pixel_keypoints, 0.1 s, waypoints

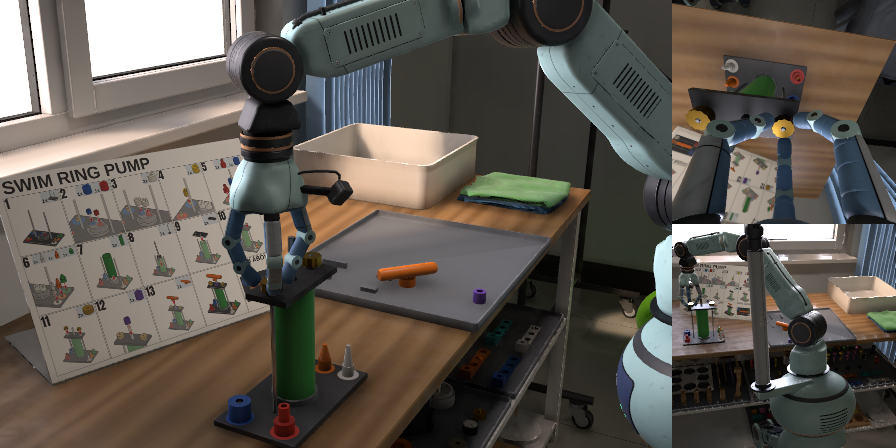R -78 65 949, 1 95 31, -78 20 -60, 28, tips 0 -22 146, 19 10 146, -19 12 146. Base. Camera 565, 0 -95 -32

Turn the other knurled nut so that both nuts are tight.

R432436500450573499421585501t500502500i498500501m501499500 B500500500
